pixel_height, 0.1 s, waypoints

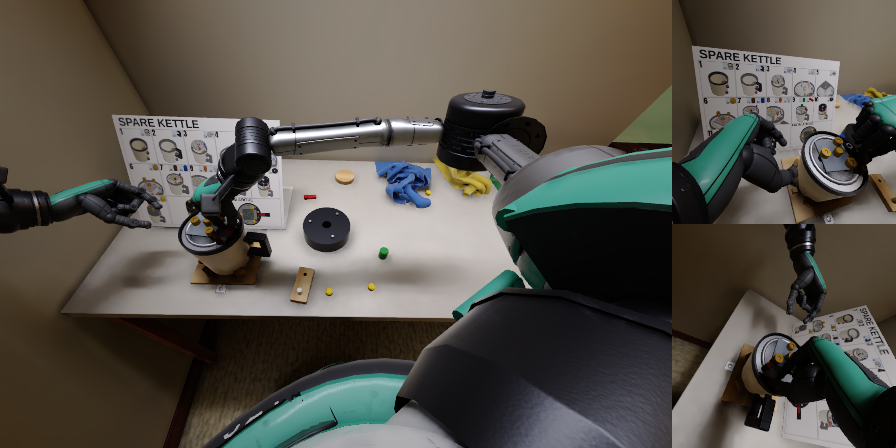R -218 392 311, 0 100 0, -97 0 22, 0, tips 15 38 125, 17 56 126, 6 44 74, -10 40 66, -21 39 60. L -384 384 331, 71 70 4, 5 1 -100, 22, tips 15 -21 124, 15 -72 125, 6 -43 74, -10 -40 66, -21 -39 60. Base. Head -32 48. Camera 566, 2 77 63, 100 -3 0

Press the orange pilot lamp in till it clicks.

R229229158501500500501t500504498i500497498m500500497r500500497l500501498 L149213181500500500499t500500500i500500500m500500500r500500500l500500500 B500500500 E503499
